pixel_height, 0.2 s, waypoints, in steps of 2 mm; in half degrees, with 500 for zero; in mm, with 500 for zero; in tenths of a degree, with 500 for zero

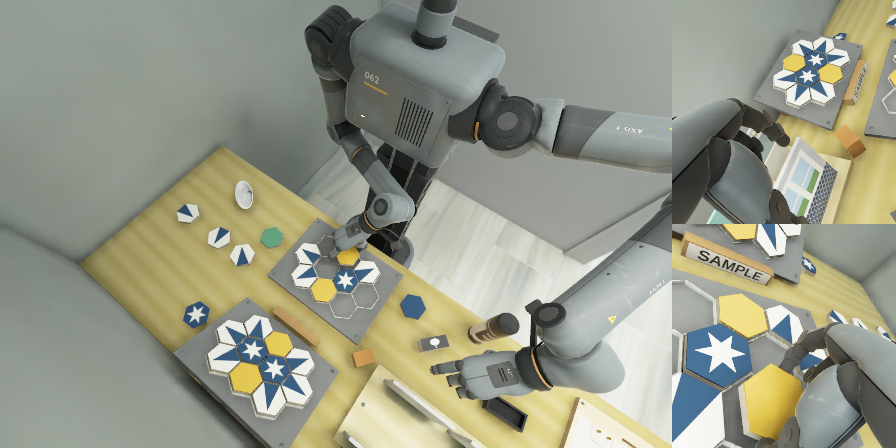R 57 884 364, -1 100 1, -96 -1 -28, 41, tips 17 7 119, 27 84 119, 6 45 64, -14 43 56. L 263 678 33, -5 100 1, 97 5 23, 53, tips 17 0 124, 28 -94 125, 6 -44 75, -13 -40 67. Base. Camera 1845, 3 89 46, 100 -3 0

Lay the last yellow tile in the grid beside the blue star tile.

R347254479500500499485t501509500i500491499m500500500r500500500 L458369584500500500499t500500500i500500500m500500499r500500500 B500500500
